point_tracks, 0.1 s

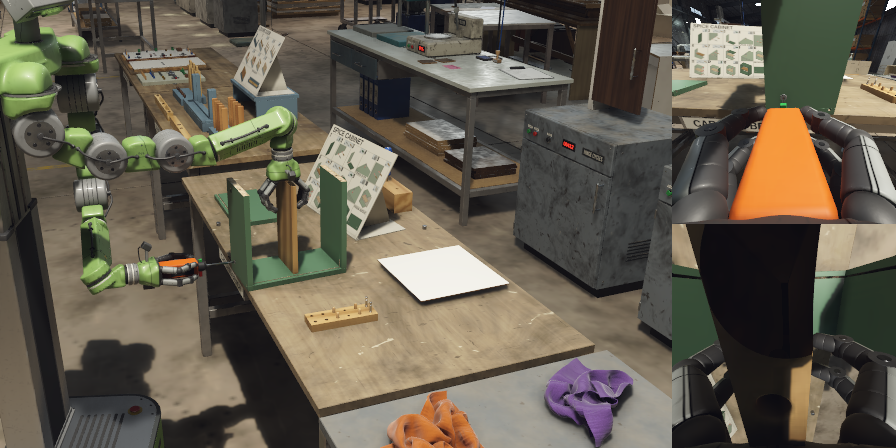R -146 -47 2176, 2 92 40, -92 17 -35, 55, tips 18 -35 135, 18 35 136, -18 36 135, -18 -36 135. L -410 123 2146, 92 -9 38, 39 35 -85, 35, tips 20 24 145, 18 -27 146, -18 -25 146, -18 26 146. Base. Camera 988, 0 -92 -39
0: (281.9, 167.1, 2.128)
1: (296.1, 204.6, 2.189)
2: (271.6, 208.9, 2.162)
3: (0.018, -0.035, 0.135)
4: (0.018, 0.035, 0.136)
5: (-0.018, 0.036, 0.135)
6: (-0.018, -0.036, 0.135)
10: (147.1, 271.4, 2.100)
11: (192.3, 270.5, 2.123)
12: (187.9, 262.8, 2.169)
13: (0.020, 0.024, 0.145)
14: (0.018, -0.027, 0.146)
15: (-0.018, -0.025, 0.146)
16: (-0.018, 0.026, 0.146)
base: (0.000, 0.000, 0.000)

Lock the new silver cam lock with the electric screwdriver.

0: (281.6, 175.5, 2.137)
1: (295.1, 213.0, 2.197)
2: (270.5, 216.9, 2.170)
4: (0.018, 0.036, 0.136)
10: (149.1, 271.2, 2.102)
11: (193.7, 269.5, 2.131)
12: (190.5, 263.8, 2.165)
13: (0.018, -0.007, 0.130)
14: (0.017, 0.018, 0.123)
15: (-0.019, 0.018, 0.123)
16: (-0.019, -0.017, 0.124)
base: (0.000, 0.000, 0.001)
